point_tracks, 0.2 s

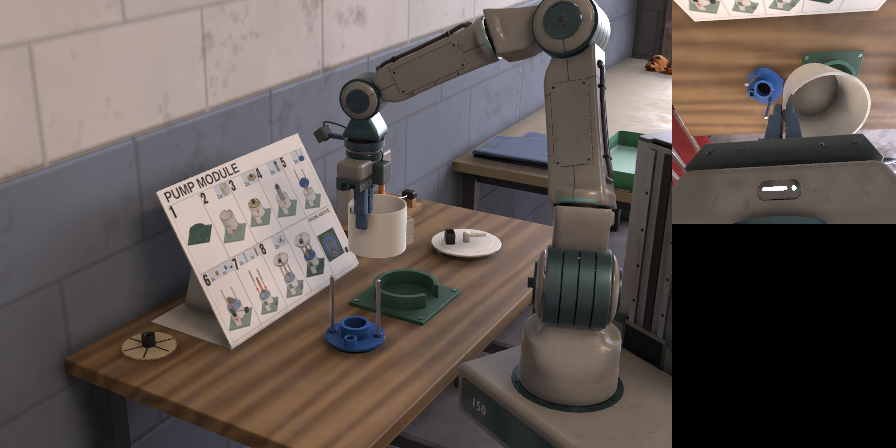R 49 -5 1629, 0 93 37, 51 -32 80, 4. Base. Camera 808, -1 -93 -37
0: (363.2, 154.4, 1.585)
1: (359.4, 222.1, 1.620)
2: (366.1, 217.7, 1.639)
base: (0.000, 0.000, 0.000)

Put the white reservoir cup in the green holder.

0: (365.8, 157.0, 1.604)
1: (361.7, 223.2, 1.642)
2: (368.8, 220.0, 1.656)
